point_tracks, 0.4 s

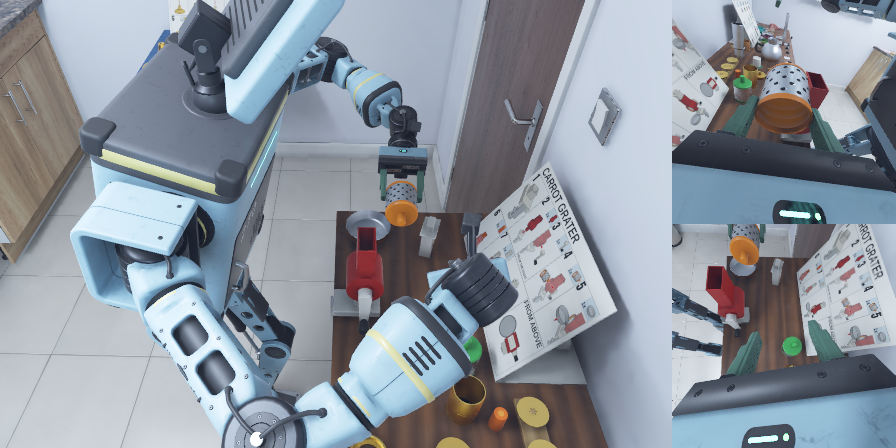R 206 85 826, 14 1 99, 97 -22 -13, 65. L 147 -64 1117, -9 86 -50, -100 -6 7, 69. Base. Camera 1798, 0 -71 -70
0: (469.0, 281.7, 0.707)
1: (434.1, 279.7, 0.831)
2: (485.6, 268.9, 0.820)
10: (401.5, 152.1, 1.177)
11: (380.5, 193.2, 1.120)
12: (420.5, 195.4, 1.114)
base: (0.000, 0.000, 0.000)

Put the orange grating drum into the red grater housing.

0: (477.1, 274.5, 0.701)
1: (444.4, 295.5, 0.815)
2: (483.8, 287.3, 0.814)
10: (373.1, 165.0, 1.248)
11: (355.9, 206.7, 1.196)
12: (389.1, 207.8, 1.193)
